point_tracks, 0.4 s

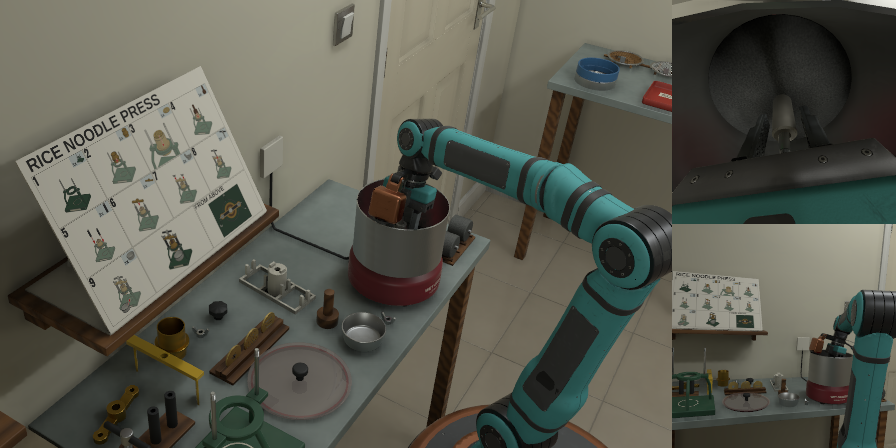R 143 18 1803, -18 90 39, 85 34 -40, 44. Camera 1189, 6 -81 -58
0: (409.9, 181.9, 1.757)
1: (385.9, 226.2, 1.816)
2: (410.8, 236.0, 1.791)

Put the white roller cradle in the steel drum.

0: (411.2, 170.3, 1.739)
1: (386.9, 215.4, 1.798)
2: (412.1, 225.2, 1.773)
